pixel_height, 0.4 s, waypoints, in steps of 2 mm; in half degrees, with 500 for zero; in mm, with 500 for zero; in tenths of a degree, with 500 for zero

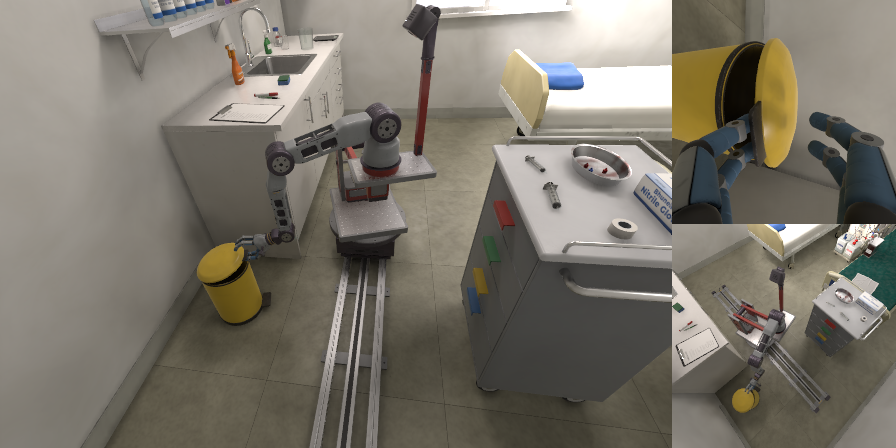R -536 1060 1076, -93 36 -8, -36 -93 -3, 58, tips 18 -38 146, 18 36 147, -18 36 147, -18 -38 147. Base. Camera 1493, -5 65 76, 100 7 0

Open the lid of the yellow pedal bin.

R226237265500500495499t500501500i500500500m500500500r500502500 B500500500
